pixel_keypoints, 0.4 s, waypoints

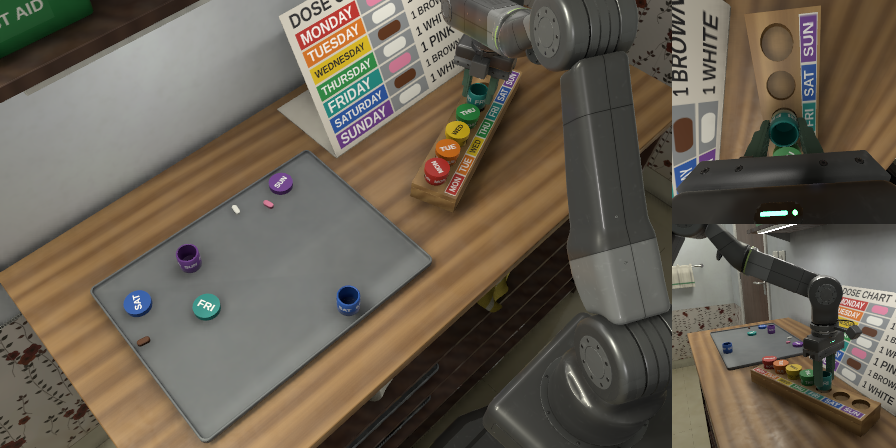R 289 -266 1345, 2 58 81, 89 37 -28, 38. Base. Camera 1856, -2 -58 -81

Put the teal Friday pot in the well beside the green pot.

R650241507629305505650316508 B500500500
